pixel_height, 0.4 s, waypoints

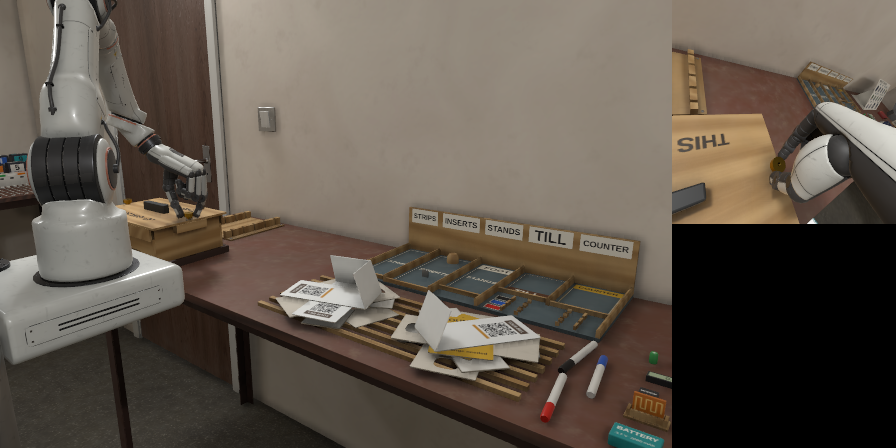R -416 319 1415, 0 100 0, 100 0 8, 11, tips 21 43 177, 22 88 179, 9 64 99, -14 59 88, -31 58 79. Base. Camera 470, 0 25 97, 100 2 0

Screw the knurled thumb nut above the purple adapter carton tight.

R188210151500500500501t487501500i513500500m500500500r500500500l500500500 B500500500
